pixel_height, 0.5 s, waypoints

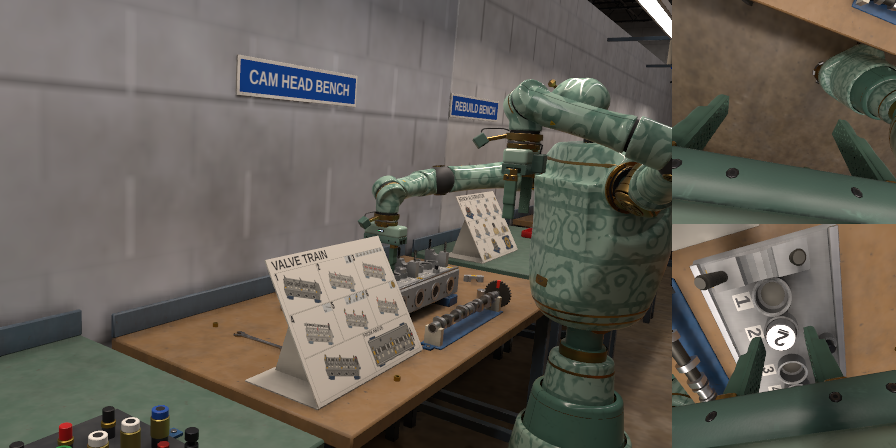R 152 381 1626, 0 100 0, -81 0 58, 42. L 370 146 1197, 0 100 0, 51 0 86, 110. Base. Camera 534, 1 16 99, 100 -6 0

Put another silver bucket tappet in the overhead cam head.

R376252171500500500504 L516209388 B500500500
